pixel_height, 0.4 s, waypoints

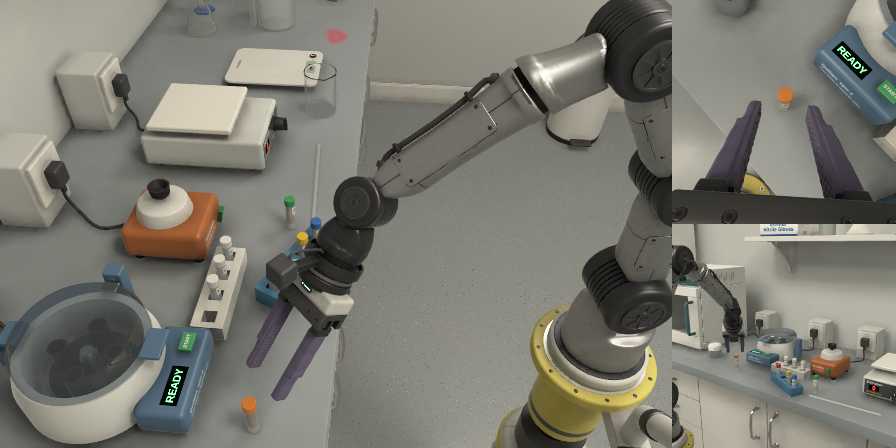R -78 594 370, -47 80 -37, -62 1 79, 44. Camera 693, 0 69 73, 100 0 0

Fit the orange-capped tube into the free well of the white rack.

R249404058500500500500
